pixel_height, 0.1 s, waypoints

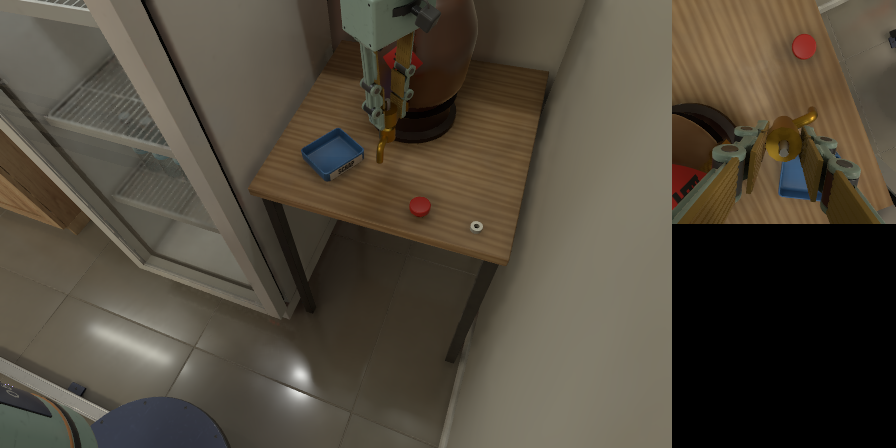R 44 540 613, 0 100 0, -81 0 -59, 36. Base. Camera 720, -8 83 56, 100 9 0

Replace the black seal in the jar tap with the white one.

R386108180500426500490 B500500500
